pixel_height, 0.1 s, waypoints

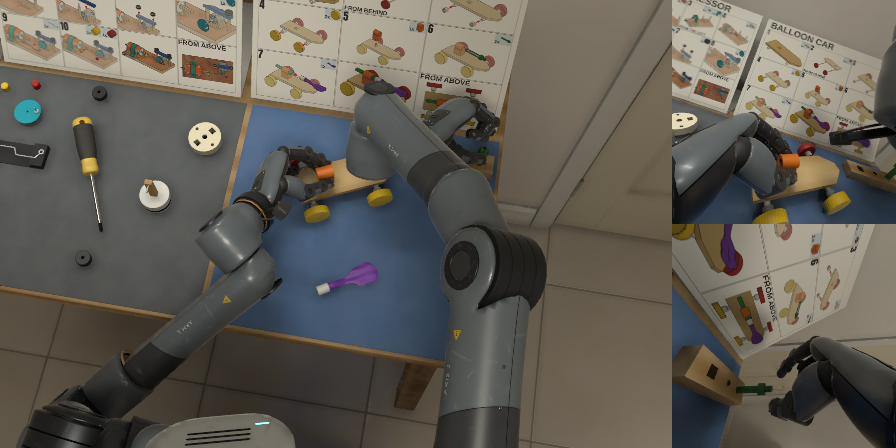R 232 1196 596, 75 64 -17, 42 -27 86, 18, tips 17 23 124, 26 70 125, 6 44 75, -13 40 67. L -22 1236 561, 78 58 22, 27 1 -96, 13, tips 18 -30 123, 25 -60 125, 6 -60 124, -14 -43 56. Camera 1289, 0 93 36, 100 0 0

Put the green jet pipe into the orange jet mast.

R484142093500500501501t500500500i500500500m500500500r500500500 L321173051499500500487t503470488i499517493m500514494r500501500
